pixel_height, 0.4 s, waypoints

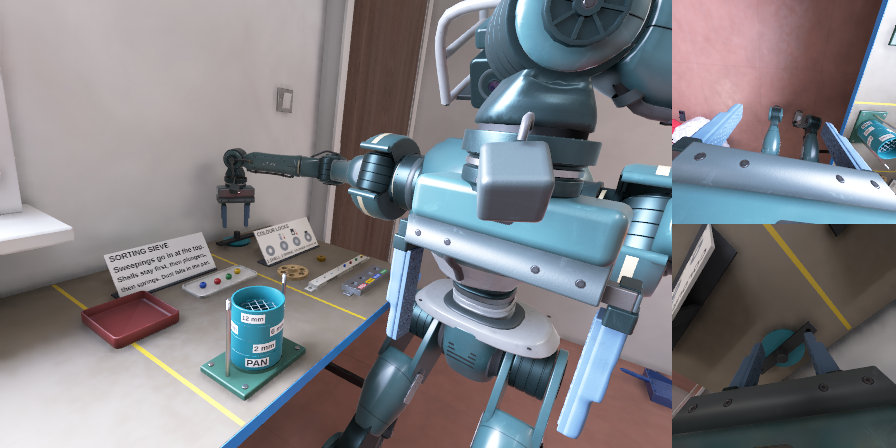R -293 350 1096, 1 100 2, -90 2 -43, 57. L 111 148 208, 0 100 0, -74 0 68, 110. Base. Camera 439, 3 28 96, 100 -10 0

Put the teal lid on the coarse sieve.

R237221077498497500500 L472358291 B500500500
